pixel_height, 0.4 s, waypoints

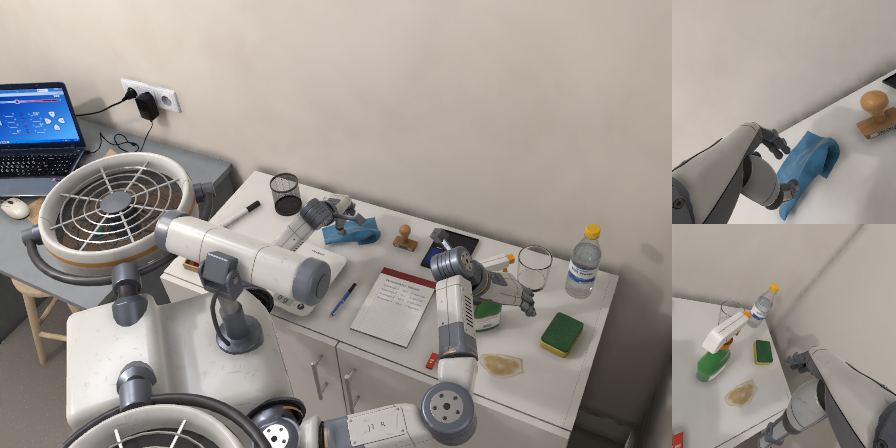R 214 1070 807, 0 100 0, 96 0 29, 96, tips 15 -12 123, 21 106 124, 4 106 125, -13 107 122, -28 104 102. L -96 1239 1252, 7 98 19, -29 20 -93, 38, tips 16 -22 124, 24 -75 125, 7 -75 125, -10 -40 66, -21 -39 59. Camera 1303, -7 70 71, 100 10 0

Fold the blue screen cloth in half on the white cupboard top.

R494310232 L362223051485474504491t500498501i500505500m500506501r500500501l500500501
